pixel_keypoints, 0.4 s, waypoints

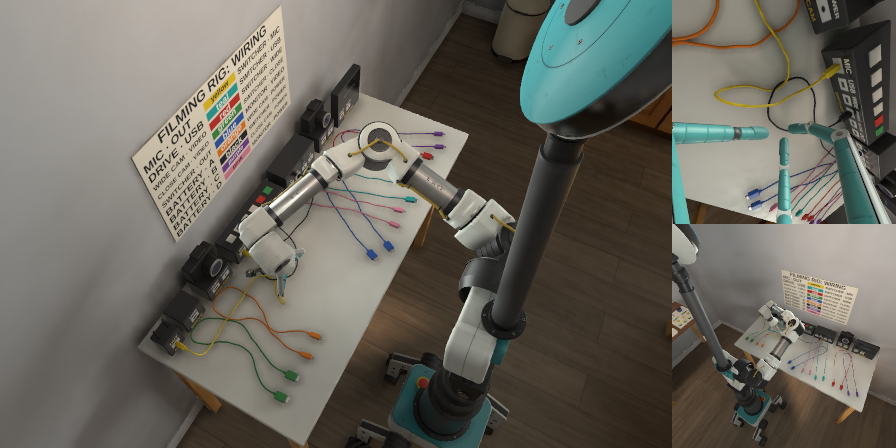R -140 111 1444, 2 14 99, 4 -99 14, 24, tips 0 -29 167, 12 7 200, -11 7 199. Base. Camera 1367, 0 -53 -85

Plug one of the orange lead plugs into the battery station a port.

R437588475450604474459590470t500500500i500500500m500500500 B500499500
